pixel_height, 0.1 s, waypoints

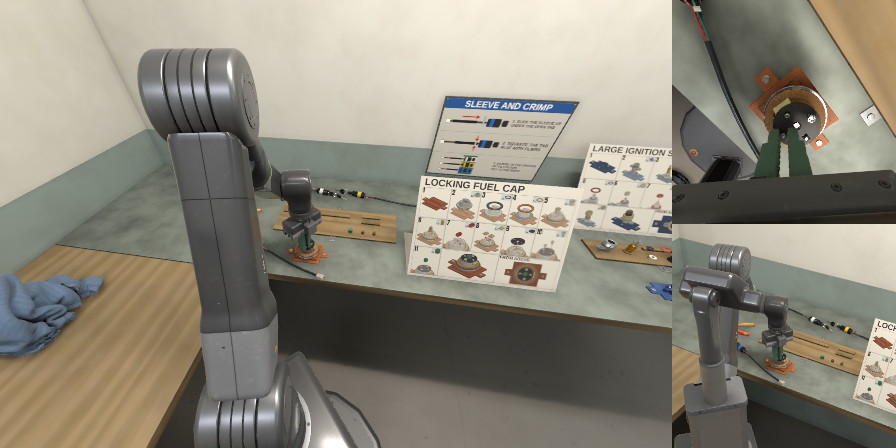R -98 585 554, 0 100 -1, 69 0 73, 8. Camera 643, 0 67 75, 100 0 0

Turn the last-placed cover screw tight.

R304244058501552500510
